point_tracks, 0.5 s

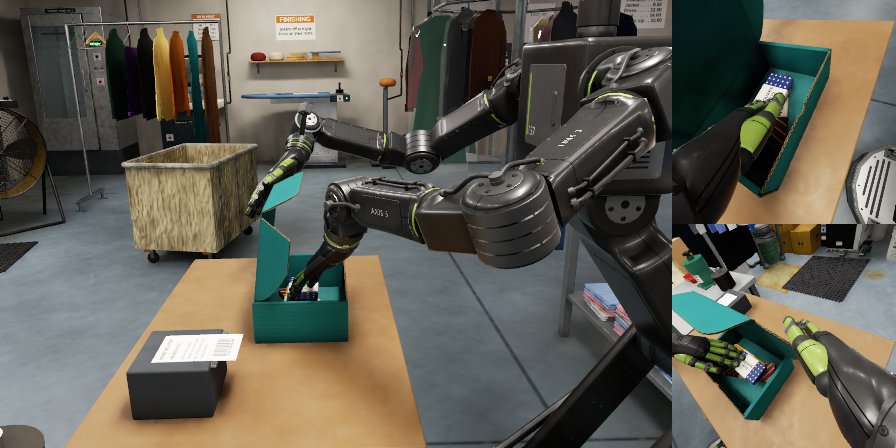R -83 -48 1191, 42 81 -41, -90 32 -30, 30, tips 55 104 75, 27 144 96, 4 153 102, -18 145 97, -40 123 85. L 21 133 985, 34 88 32, 75 -4 -67, 29, tips 55 -104 75, 27 -140 101, 6 -156 99, -18 -146 95, -40 -123 85. Base. Camera 458, -2 -96 -28
0: (275.8, 158.7, 1.240)
1: (307.3, 197.4, 1.198)
2: (286.1, 204.4, 1.183)
3: (0.055, 0.104, 0.075)
4: (0.027, 0.144, 0.096)
5: (0.004, 0.153, 0.102)
6: (-0.018, 0.145, 0.097)
7: (-0.040, 0.123, 0.085)
10: (323.2, 238.8, 0.946)
11: (357.3, 298.0, 0.968)
12: (336.3, 296.7, 1.001)
13: (0.055, -0.104, 0.075)
14: (0.027, -0.140, 0.101)
15: (0.006, -0.156, 0.099)
16: (-0.018, -0.146, 0.095)
17: (-0.040, -0.123, 0.085)
base: (0.000, 0.000, 0.000)

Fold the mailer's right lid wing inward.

0: (284.4, 159.6, 1.242)
1: (316.1, 198.2, 1.200)
2: (295.1, 205.3, 1.185)
3: (0.056, 0.103, 0.075)
6: (-0.018, 0.145, 0.098)
7: (-0.040, 0.123, 0.084)
10: (322.1, 242.6, 0.948)
11: (358.0, 300.7, 0.969)
12: (338.4, 300.6, 1.000)
13: (0.056, -0.104, 0.075)
14: (0.027, -0.144, 0.097)
15: (0.002, -0.149, 0.106)
16: (-0.020, -0.145, 0.096)
